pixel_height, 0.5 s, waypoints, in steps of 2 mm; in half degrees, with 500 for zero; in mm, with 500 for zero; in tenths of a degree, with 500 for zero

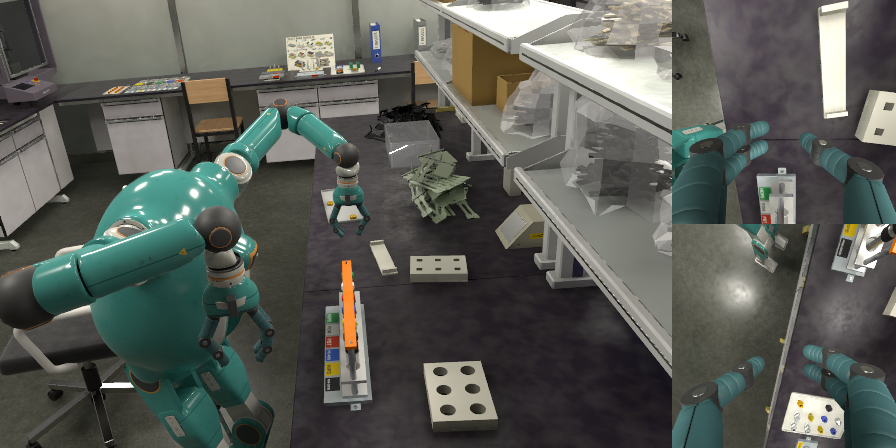R -212 602 816, 0 100 0, 97 0 26, 42, tips 0 -30 146, 12 29 146, -12 29 147. L -20 752 1587, -3 100 0, 100 3 -7, 33, tips 0 26 145, 12 -24 146, -12 -25 146. Base. Camera 1702, -3 42 91, 100 8 0

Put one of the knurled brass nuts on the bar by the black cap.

R240353550500500500499t500501500i500500500m500500500 L350217453500505499501t500500500i500501500m500500500 B500500500
